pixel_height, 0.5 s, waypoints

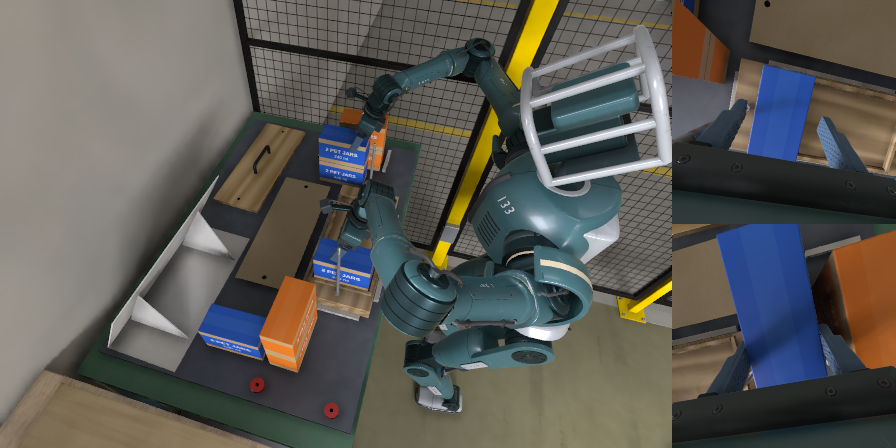R 77 796 942, -33 94 10, 29 0 96, 74. L 23 787 546, -33 94 10, 28 0 96, 82. Base. Camera 985, 1 79 61, 100 -1 0

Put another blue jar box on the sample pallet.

R352133235500500500498 B500500500
